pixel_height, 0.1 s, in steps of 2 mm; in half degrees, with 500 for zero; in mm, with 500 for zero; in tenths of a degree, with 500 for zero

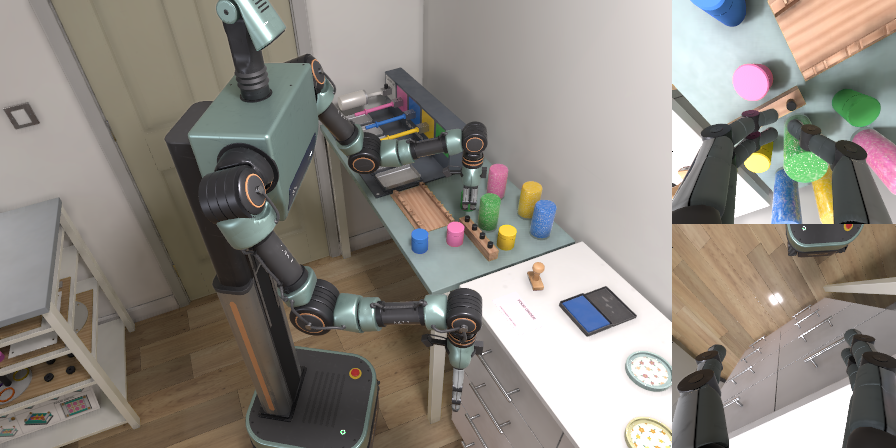R 173 1046 621, 0 100 0, 22 0 98, 126, tips 0 -75 146, 12 74 147, -12 74 147. L 309 1014 1189, 1 100 0, 22 0 98, 9, tips 0 12 142, 12 -14 144, -12 -14 144. Base. Camera 1976, -7 66 74, 99 10 0

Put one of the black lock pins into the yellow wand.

R456374465500500500500t500500500i500500500m500500500 L471210478501519500506t500507503i500496502m500496502 B500500500
